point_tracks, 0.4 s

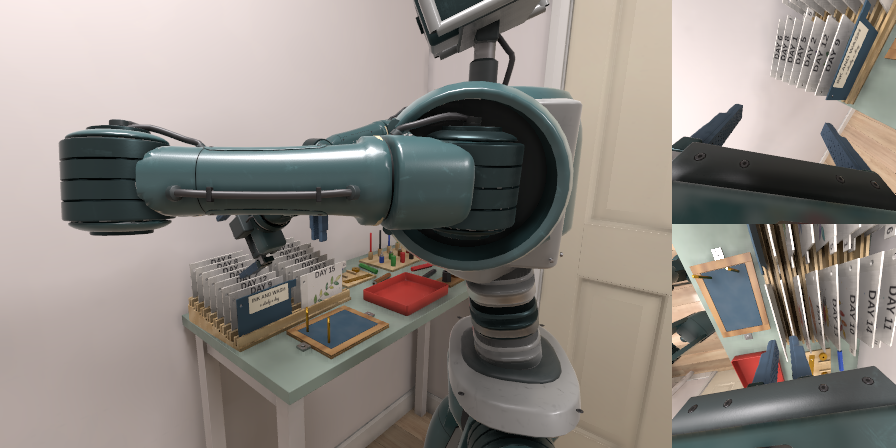R -42 29 1004, 1 97 24, -73 -15 67, 17. L -193 39 763, -60 43 68, 42 89 -19, 110. Base. Camera 452, -1 -97 -23
0: (317.0, 187.3, 0.976)
1: (323.3, 236.0, 0.992)
2: (313.0, 233.5, 1.016)
10: (263.9, 215.9, 0.682)
11: (246.8, 274.5, 0.751)
12: (221.5, 213.3, 0.775)
base: (0.000, 0.000, 0.000)

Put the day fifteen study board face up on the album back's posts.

0: (319.0, 214.4, 0.984)
1: (325.1, 262.3, 1.001)
2: (314.6, 259.2, 1.025)
10: (306.1, 213.2, 0.733)
11: (285.7, 268.9, 0.800)
12: (260.0, 211.9, 0.824)
